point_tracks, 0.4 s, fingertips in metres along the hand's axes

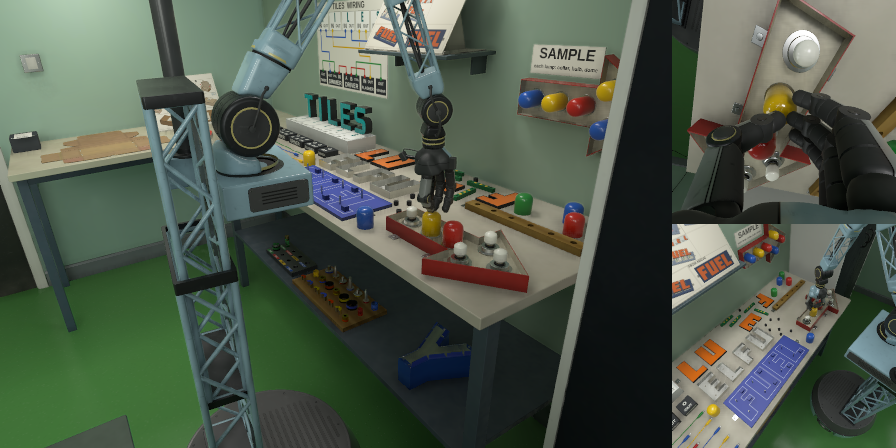R 276 -53 1332, 8 89 45, 60 -41 69, 0, tips 0 -10 170, 30 19 178, 0 13 177, -30 19 178. Camera 630, -4 -91 -42
0: (432.2, 164.7, 1.278)
1: (430.1, 205.8, 1.325)
2: (433.3, 203.2, 1.339)
3 thumb: (0.000, -0.010, 0.170)
4 index: (0.030, 0.019, 0.178)
5 middle: (0.000, 0.013, 0.177)
6 ring: (-0.030, 0.019, 0.178)

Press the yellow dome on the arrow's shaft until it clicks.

0: (431.2, 165.0, 1.276)
1: (421.6, 211.8, 1.293)
2: (438.4, 198.6, 1.365)
3 thumb: (0.000, -0.065, 0.176)
4 index: (0.030, 0.036, 0.178)
5 middle: (0.000, 0.038, 0.179)
6 ring: (-0.030, 0.036, 0.178)
